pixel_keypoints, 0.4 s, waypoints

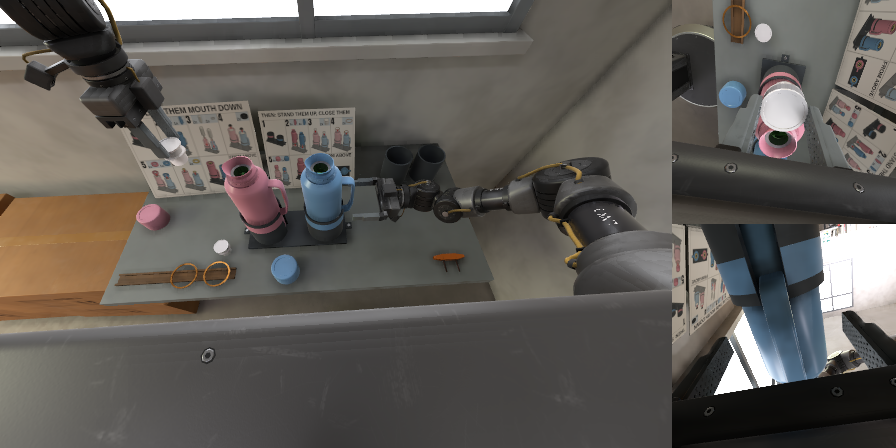R 54 -72 653, -100 6 -4, 7 87 -50, 110. L -332 -160 438, 0 49 87, -1 -87 49, 43. Base. Camera 693, 0 -49 -87

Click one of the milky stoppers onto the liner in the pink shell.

R558459501515436501520490500 L337286572379364548367390563 B500500500
